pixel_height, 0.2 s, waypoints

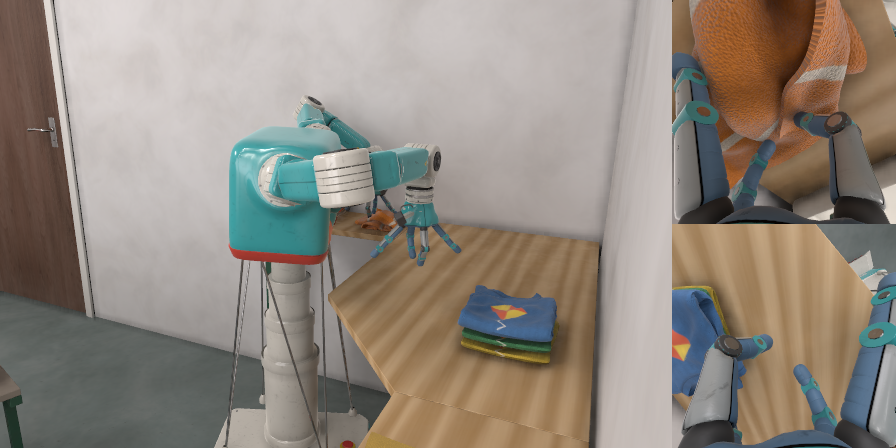R 177 406 1140, 0 100 -1, -19 1 98, 34, tips 0 -24 123, 96 0 108, 0 24 123, -95 0 110. L 131 528 1953, -1 100 1, -35 0 -94, 31, tips 0 22 123, 93 0 112, 0 -22 123, -96 0 108. Base. Camera 564, 0 28 96, 100 0 0

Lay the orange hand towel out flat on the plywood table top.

R416256158500500500499t500500500i500500499m500500500r498500499 L371213035500500500491t500494497i502500498m500509497r500500501 B500500500
